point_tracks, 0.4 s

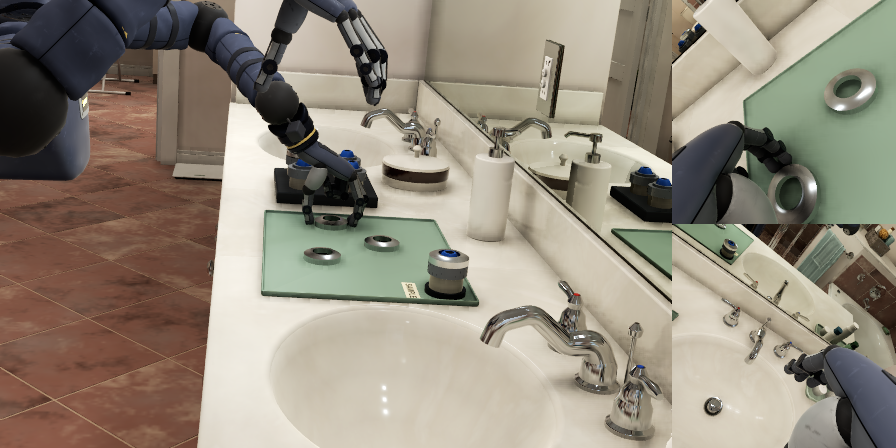R -20 -147 1025, -8 95 29, 100 8 2, 96, tips 15 -12 123, 21 106 124, 4 106 125, -13 107 122, -28 104 102. L -8 -11 1669, -7 95 30, -98 -2 -19, 60, tips 15 -9 124, 24 -84 125, 6 -84 125, -10 -40 66, -21 -39 60. Base. Camera 497, 8 -95 -29
0: (325.1, -30.7, 0.990)
1: (262.2, 80.6, 1.024)
2: (370.5, 89.5, 1.026)
3: (0.015, -0.012, 0.123)
4: (0.021, 0.106, 0.124)
5: (0.004, 0.106, 0.125)
6: (-0.013, 0.107, 0.122)
7: (-0.028, 0.104, 0.102)
10: (335.7, 149.3, 1.634)
11: (308.0, 216.2, 1.662)
12: (353.0, 217.0, 1.677)
13: (0.015, -0.009, 0.124)
14: (0.024, -0.084, 0.125)
15: (0.006, -0.084, 0.125)
16: (-0.010, -0.040, 0.066)
17: (-0.021, -0.039, 0.060)
base: (0.000, 0.000, 0.000)

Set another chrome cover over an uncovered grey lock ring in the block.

0: (325.9, -30.3, 0.991)
1: (262.9, 81.0, 1.025)
2: (371.1, 89.9, 1.027)
10: (335.7, 150.6, 1.635)
11: (311.2, 217.4, 1.663)
12: (349.0, 218.3, 1.676)
13: (0.015, -0.015, 0.124)
14: (0.024, -0.075, 0.125)
15: (0.006, -0.078, 0.125)
16: (-0.010, -0.040, 0.065)
17: (-0.021, -0.039, 0.059)
